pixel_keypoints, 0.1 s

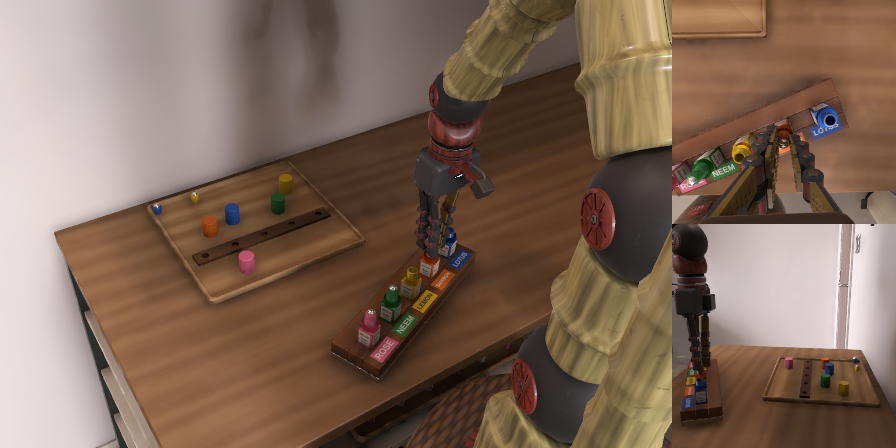R 164 27 1161, -4 76 65, 83 -34 45, 14. Base. Camera 878, 4 -76 -65

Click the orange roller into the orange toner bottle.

R605446504591534505601527502 B500500500
